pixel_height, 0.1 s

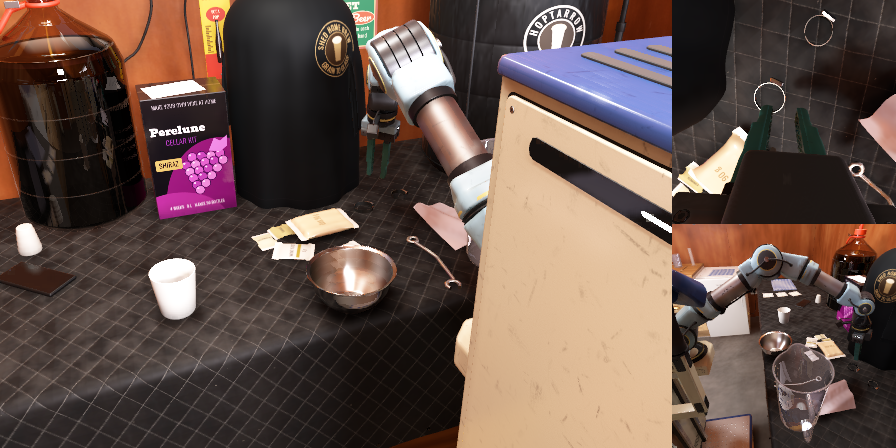R 91 611 1341, -4 99 15, 92 10 -37, 23. Camera 716, -1 49 87, 100 1 0

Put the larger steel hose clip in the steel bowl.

R375172102500500500500
